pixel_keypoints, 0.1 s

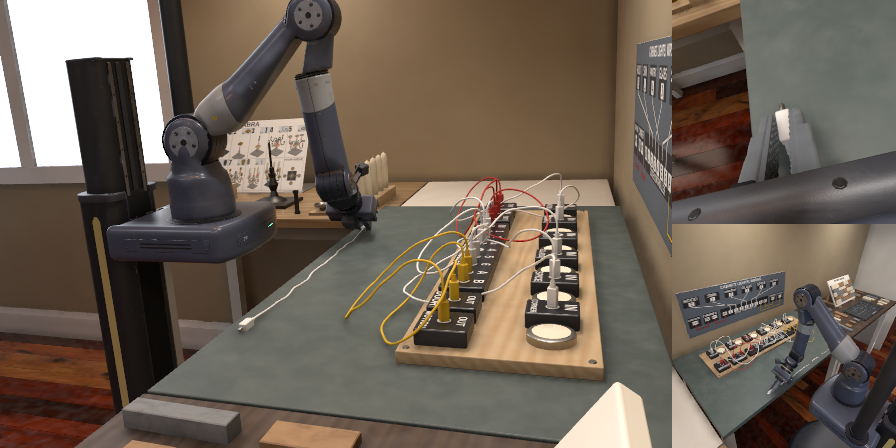R 67 1 1524, 31 38 87, 94 1 -34, 12. Base. Camera 1187, -7 -97 -22

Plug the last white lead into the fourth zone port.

R512460498522491496530491499 B500500500
